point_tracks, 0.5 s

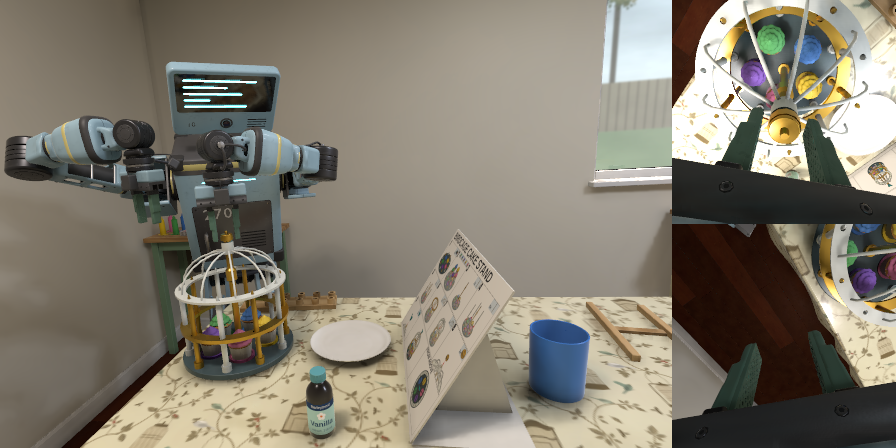R -476 -14 908, 7 98 20, 88 4 -47, 46. L -262 26 852, 6 98 19, 94 -13 32, 39. Base. Camera 470, -6 -98 -19
0: (140.0, 170.1, 0.884)
1: (140.1, 217.2, 0.923)
2: (156.7, 217.9, 0.892)
10: (218.9, 183.9, 0.829)
11: (237.9, 232.4, 0.861)
12: (212.3, 235.8, 0.842)
base: (0.000, 0.000, 0.000)

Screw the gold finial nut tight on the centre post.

0: (140.0, 170.1, 0.884)
1: (140.2, 217.1, 0.923)
2: (156.7, 217.9, 0.892)
10: (219.1, 183.9, 0.828)
11: (230.9, 231.3, 0.880)
12: (219.3, 237.1, 0.823)
